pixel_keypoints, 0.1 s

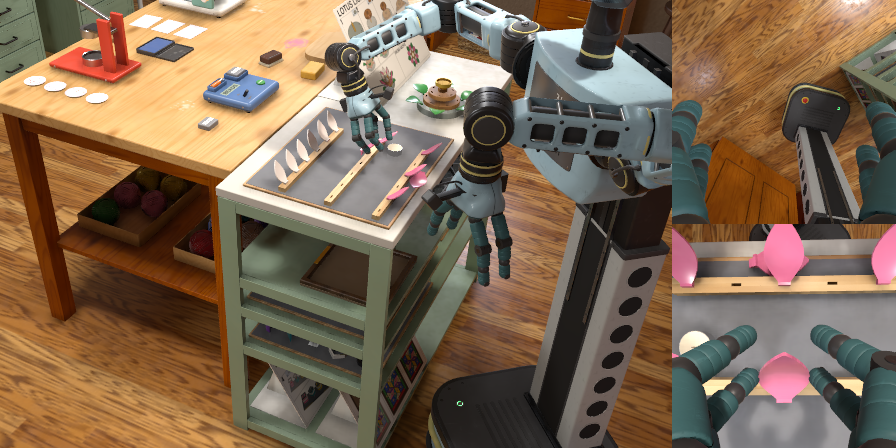R 100 -198 1918, 38 84 39, -43 54 -72, 37, tips 19 -27 131, 19 27 131, -19 27 131, -19 -27 131. L 197 36 1198, -3 81 59, -48 -53 70, 112, tips 19 66 131, 19 -66 131, -19 -66 131, -19 66 131. Base. Camera 1918, 3 -81 -59

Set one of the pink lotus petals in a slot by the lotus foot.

R530291502552351501542366502t500500500i500500500m500497499r500504500 L640435500 B500500500
